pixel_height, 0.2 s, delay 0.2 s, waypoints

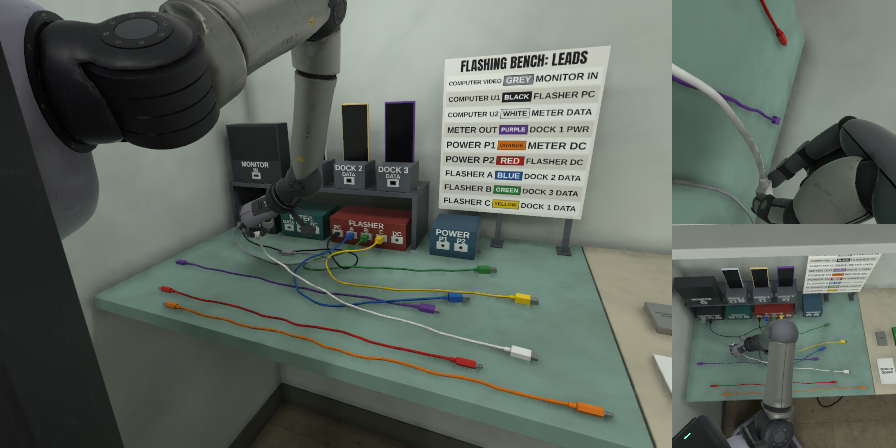R -191 284 784, -18 72 67, -97 0 -26, 3, tips 13 27 104, 13 48 105, 6 38 54, -8 36 48. Base. Camera 362, -2 33 95, 100 5 0

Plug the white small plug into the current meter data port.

R263225078500540500497t502513496i502488495m500500499r500500499 B500500500
